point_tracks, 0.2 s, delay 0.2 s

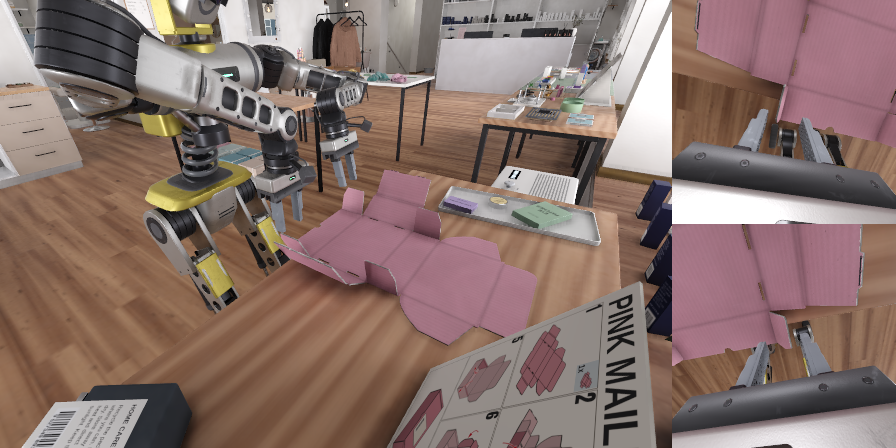R -103 -8 680, 3 85 52, -57 44 -69, 45. L 33 -127 868, 23 89 39, -56 45 -69, 45. Base. Camera 1231, -3 -85 -52
0: (281.8, 168.1, 0.617)
1: (298.0, 213.3, 0.702)
2: (278.1, 226.2, 0.657)
10: (337.0, 135.2, 0.822)
11: (340.2, 182.0, 0.846)
12: (352.6, 174.0, 0.891)
base: (0.000, 0.000, 0.000)

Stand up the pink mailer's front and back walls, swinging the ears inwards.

0: (280.0, 170.1, 0.622)
1: (296.2, 214.7, 0.707)
2: (276.4, 227.6, 0.662)
10: (334.1, 136.7, 0.829)
11: (338.0, 183.0, 0.852)
12: (350.5, 175.1, 0.896)
